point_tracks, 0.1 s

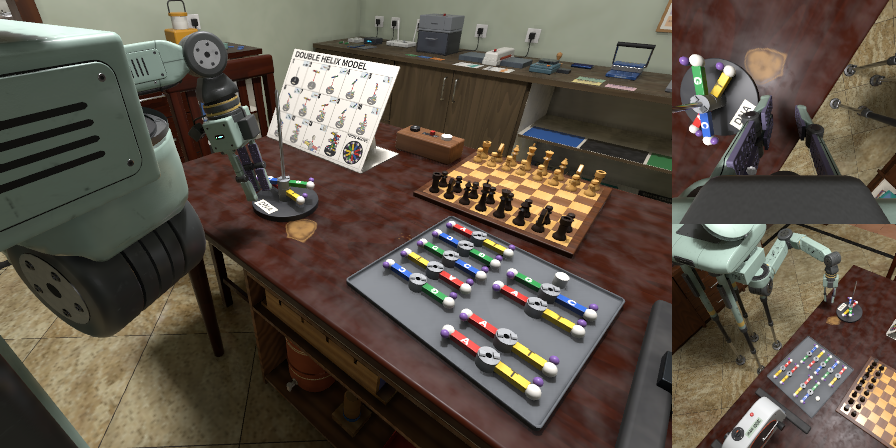R -162 -73 720, 24 83 50, -24 55 -80, 29. Base. Camera 461, 1 -83 -56
0: (230.3, 128.0, 0.660)
1: (258.5, 180.5, 0.740)
2: (248.2, 192.2, 0.701)
base: (0.000, 0.000, 0.000)

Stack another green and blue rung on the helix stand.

0: (251.7, 133.3, 0.645)
1: (278.5, 187.3, 0.722)
2: (267.4, 199.2, 0.683)
